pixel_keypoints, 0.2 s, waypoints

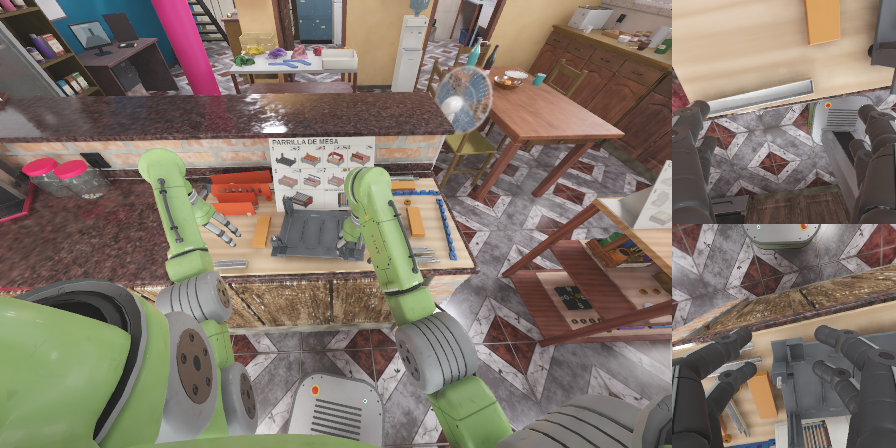R 64 83 648, 0 63 78, -99 -13 11, 55, tips 18 -36 147, 18 35 147, -18 35 147, -18 -35 147. L -380 35 687, 0 62 78, 99 13 -11, 126, tips 18 74 147, 18 -74 147, -18 -74 147, -18 74 147. Base. Camera 1671, 0 -63 -78

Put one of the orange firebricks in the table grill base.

R525504496535545496506539498t500500500i500500500m500500500r500500500 L356477497397521498353511498 B514489521
